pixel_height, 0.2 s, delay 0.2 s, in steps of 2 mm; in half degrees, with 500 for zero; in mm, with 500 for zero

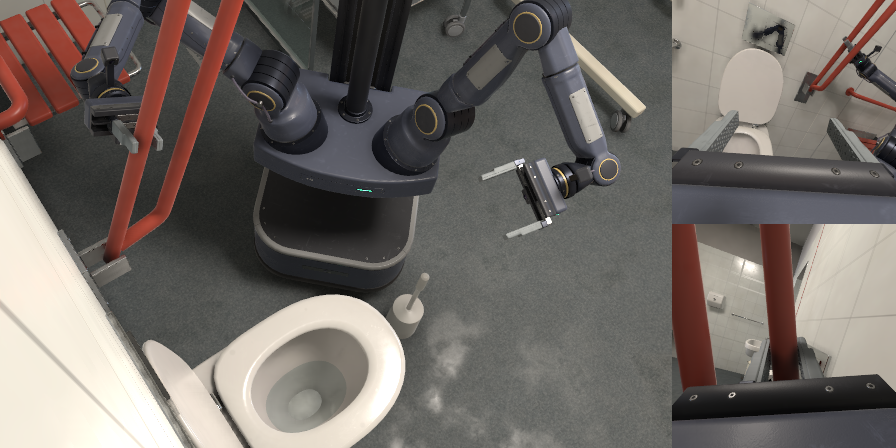R -225 946 614, 54 -33 -77, -83 -37 -42, 30. L 411 1134 631, -92 7 -39, -39 -28 88, 110. Camera 2041, 8 89 45, 100 -9 0

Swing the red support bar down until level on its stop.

R196137521488488534496 L497205454500500500500
